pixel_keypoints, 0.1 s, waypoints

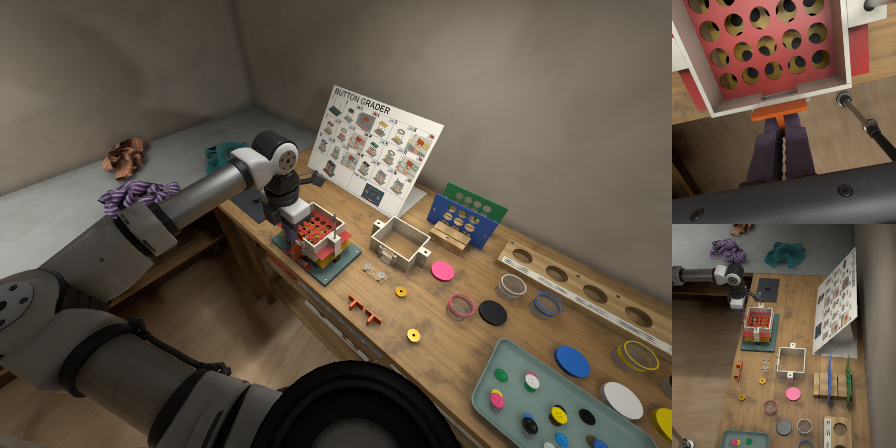R -108 27 622, 0 68 73, 73 50 -47, 5. Base. Head 10 47. Camera 593, 0 -68 -73

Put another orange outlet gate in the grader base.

R447462508452514504457520509 B500500500 E501500
